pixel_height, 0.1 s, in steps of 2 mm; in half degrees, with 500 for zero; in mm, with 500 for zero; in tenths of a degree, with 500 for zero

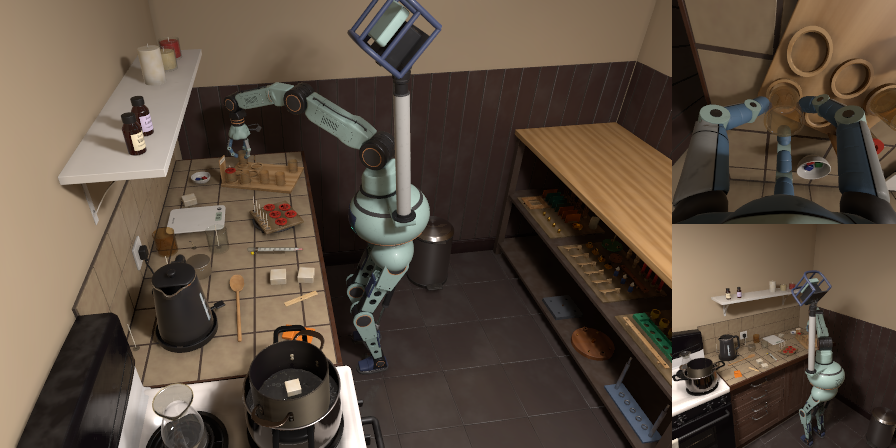R -449 1045 2063, 0 100 1, -25 0 -97, 38, tips 0 -27 146, 24 14 146, -22 13 146. Base. Camera 2034, -1 57 82, 100 2 0

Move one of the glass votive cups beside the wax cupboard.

R241153494500500500485t500513495i483490493m515492493
